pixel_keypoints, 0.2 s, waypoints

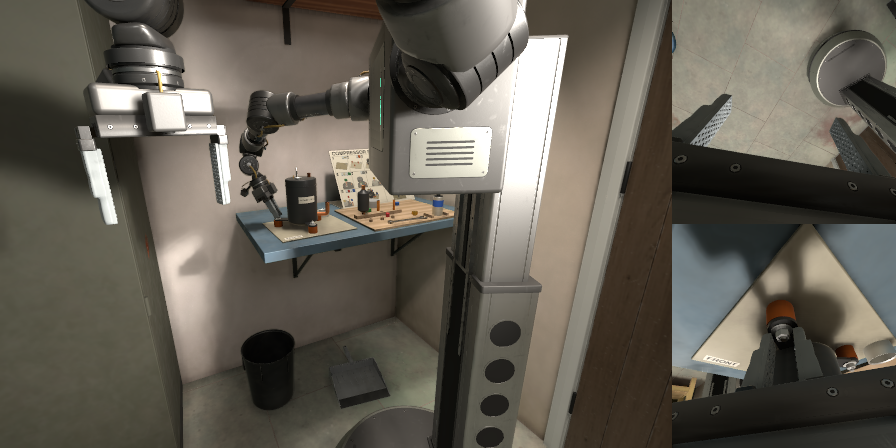R -227 -38 1211, 47 86 19, 12 -28 95, 22. L -189 -25 360, 2 96 29, 74 -21 64, 110. Base. Camera 356, -3 -96 -28

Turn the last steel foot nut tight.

R424444479442485500439482499 L316298499390453499268482499 B500500500
